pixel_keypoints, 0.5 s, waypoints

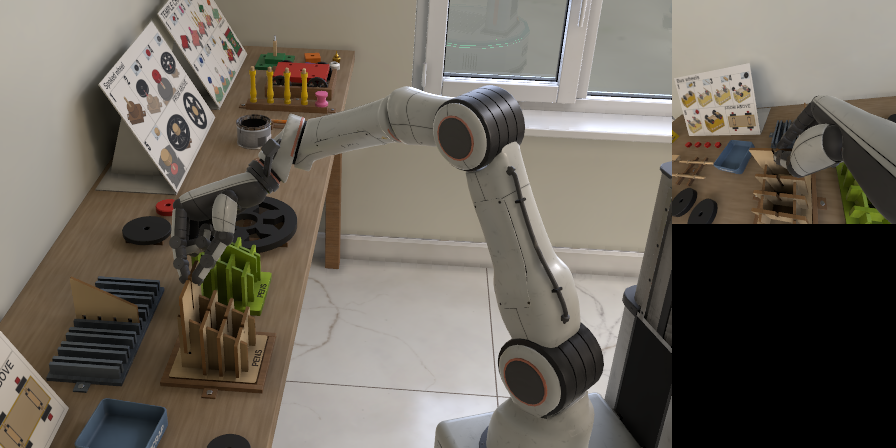R -240 81 1510, -17 95 -25, -97 -12 20, 0, tips 21 56 176, 23 76 178, 9 64 89, -14 61 80, -31 59 72. Base. Camera 1023, 1 -86 -52

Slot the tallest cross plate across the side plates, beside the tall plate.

R372480505364582505350579505t507531487i506471486m500500500r500500500l501499500 B500500500
